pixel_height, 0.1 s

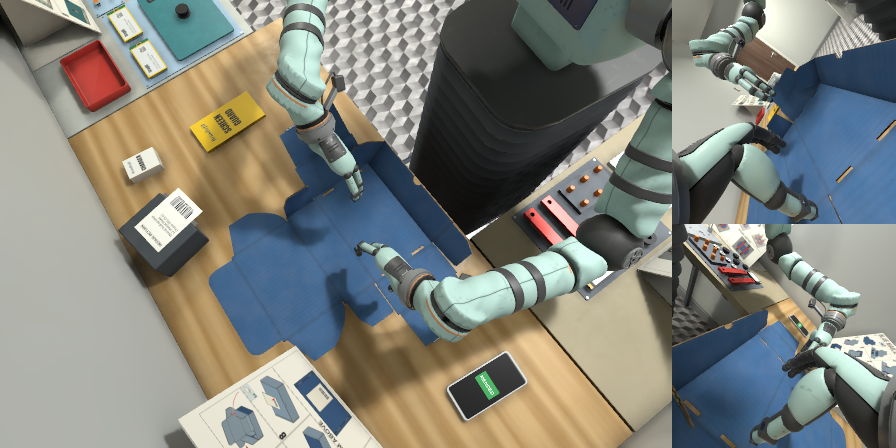R -23 718 337, 0 100 1, 57 1 -82, 75, tips 12 -5 104, 18 83 105, 4 83 106. L 38 768 171, -28 96 6, 59 22 -78, 74, tips 13 4 104, 18 -82 106, 3 -83 105. Base. Camera 841, -5 95 32, 100 5 0

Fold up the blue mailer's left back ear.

R355199098499500500501t501500500i500500500m500500500 L379290064501503509499t500500500i500500500m501501500 B500500500
